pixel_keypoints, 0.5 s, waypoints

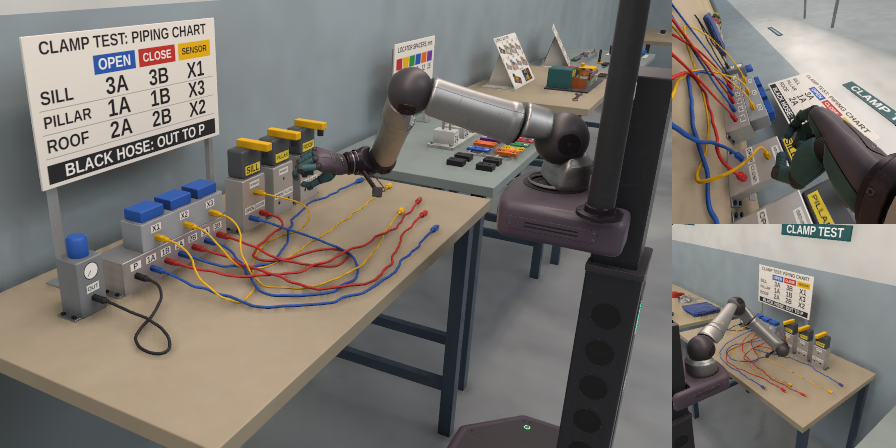R -101 -105 1731, -86 45 24, -42 -36 -84, 12, tips 17 27 106, 17 66 108, 7 43 74, -9 40 66, -21 39 59. Base. Camera 671, 2 -93 -37

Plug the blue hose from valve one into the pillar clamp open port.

R536407473514447503504441510t500500500i500500500m500500500r500500500l500500499 B500500500
